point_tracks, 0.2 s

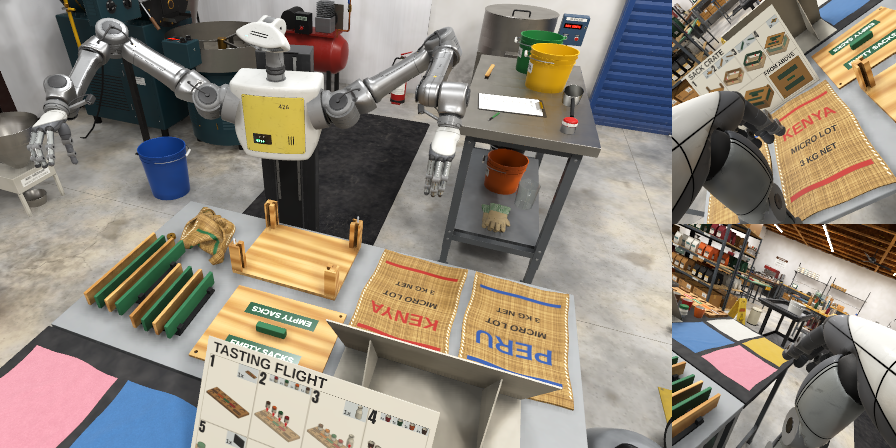R -757 -176 1232, 20 96 18, -6 20 -98, 104, tips 9 -10 133, 25 112 135, 7 113 135, -11 113 131. L 272 -124 1254, -3 80 60, 27 -57 78, 104, tips 9 10 133, 25 -112 135, 6 -113 135, -11 -113 131. Base. Camera 918, 2 -80 -60
0: (48.2, 116.0, 1.211)
1: (76.0, 158.4, 1.293)
2: (46.3, 160.9, 1.172)
3: (0.009, -0.010, 0.133)
4: (0.025, 0.112, 0.135)
5: (0.007, 0.113, 0.135)
6: (-0.011, 0.113, 0.131)
10: (438.8, 140.1, 1.182)
11: (433.7, 168.5, 1.302)
12: (429.2, 190.1, 1.206)
13: (0.009, 0.010, 0.133)
14: (0.025, -0.112, 0.135)
15: (0.006, -0.113, 0.135)
16: (-0.011, -0.113, 0.131)
base: (0.000, 0.000, 0.000)

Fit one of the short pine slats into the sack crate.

0: (33.2, 121.9, 1.178)
1: (63.1, 166.8, 1.246)
2: (27.4, 165.2, 1.123)
10: (438.9, 140.2, 1.183)
11: (433.8, 168.6, 1.302)
12: (429.3, 190.2, 1.206)
